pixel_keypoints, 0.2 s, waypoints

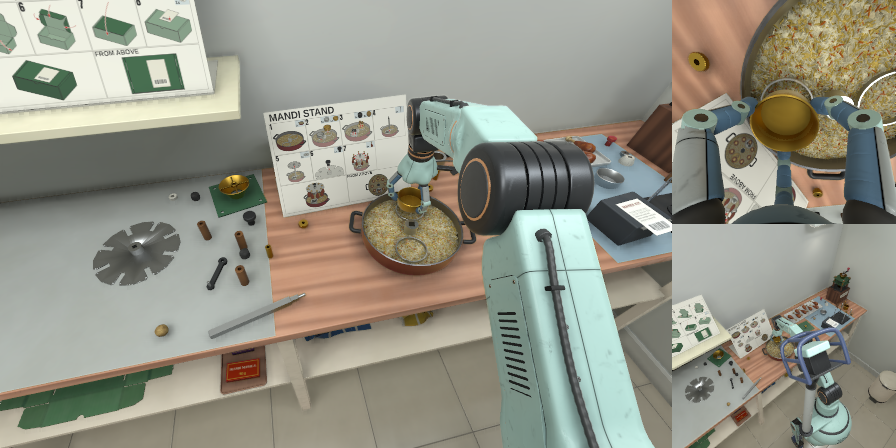R 206 -70 832, 7 61 79, -67 61 -42, 67, tips 0 -41 146, 36 21 146, -37 21 146. Base. Head -1 48. Camera 656, 0 -67 -74

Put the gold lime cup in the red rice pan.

R580416516582454509567478517t500513497i483491495m517489495
